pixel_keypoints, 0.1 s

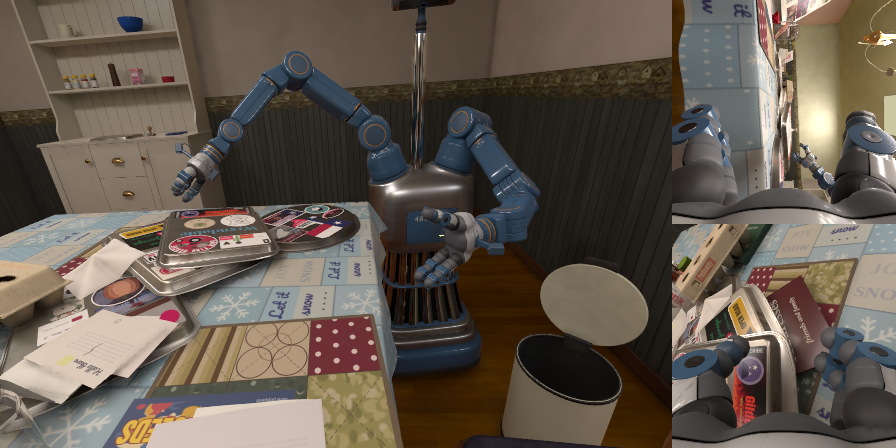R -433 -98 890, -53 80 -29, -30 14 94, 65, tips 0 -45 116, 15 43 117, -15 43 117. L 184 45 622, -91 21 -37, -6 -92 -38, 115, tips 0 72 116, 15 -71 118, -15 -71 118. Camera 1092, -6 -92 -38

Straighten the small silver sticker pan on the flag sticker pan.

R386398496357440496360448505t500500500i500500500m500500500 L637513500t500500501i500500500m500500500
